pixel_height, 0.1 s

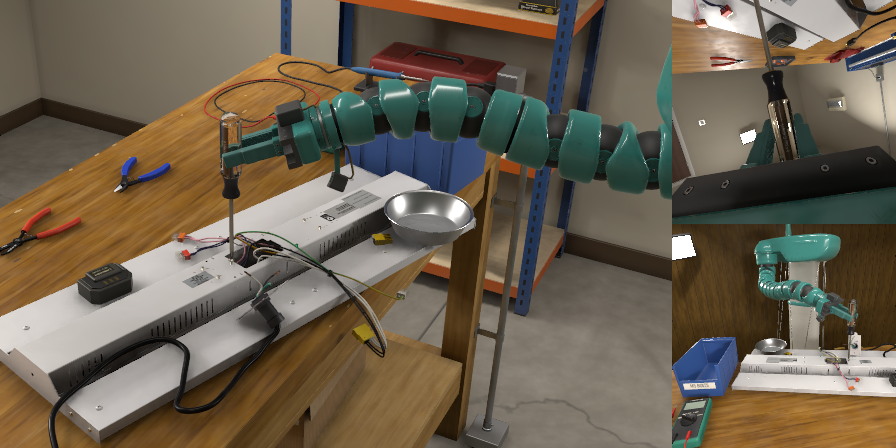R -127 580 1224, -95 29 -11, 11 -1 -99, 25. Camera 808, 2 49 87, 100 -3 0

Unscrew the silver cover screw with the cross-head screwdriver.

R234157222503489501475
